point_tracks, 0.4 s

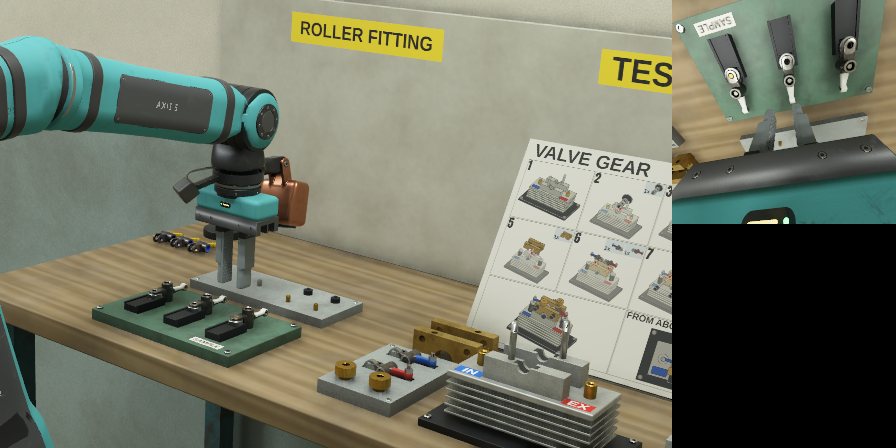R -141 72 1551, -6 96 26, -80 -20 56, 24. Camera 551, 6 -96 -26
0: (236.6, 191.1, 1.520)
1: (245.3, 278.9, 1.539)
2: (221.3, 271.5, 1.564)

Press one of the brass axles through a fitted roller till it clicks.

0: (289.0, 191.8, 1.572)
1: (297.3, 276.6, 1.592)
2: (273.2, 269.6, 1.617)
